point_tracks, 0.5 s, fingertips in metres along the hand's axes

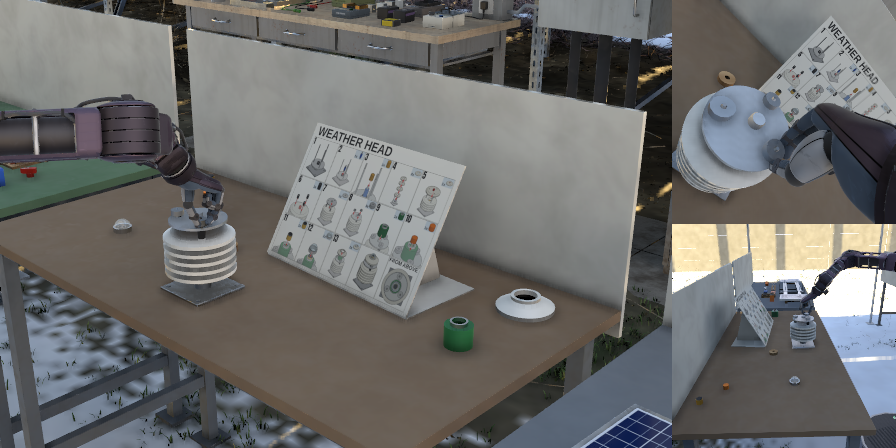R -250 -6 1751, 2 93 36, 70 -27 66, 10, tips 12 28 103, 14 54 105, 5 46 101, -8 36 47, -18 35 42. Base. Camera 791, -1 -93 -36
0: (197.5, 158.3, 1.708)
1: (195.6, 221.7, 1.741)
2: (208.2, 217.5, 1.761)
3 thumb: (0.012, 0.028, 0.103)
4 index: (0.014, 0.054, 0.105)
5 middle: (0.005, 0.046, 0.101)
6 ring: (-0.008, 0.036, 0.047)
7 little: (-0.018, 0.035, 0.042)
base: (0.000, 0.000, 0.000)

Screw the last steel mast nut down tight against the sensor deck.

0: (197.0, 157.8, 1.709)
1: (193.2, 221.8, 1.739)
2: (209.4, 216.3, 1.765)
3 thumb: (0.011, 0.023, 0.104)
4 index: (0.014, 0.059, 0.106)
5 middle: (0.005, 0.053, 0.103)
6 ring: (-0.009, 0.036, 0.047)
base: (0.000, 0.000, 0.002)
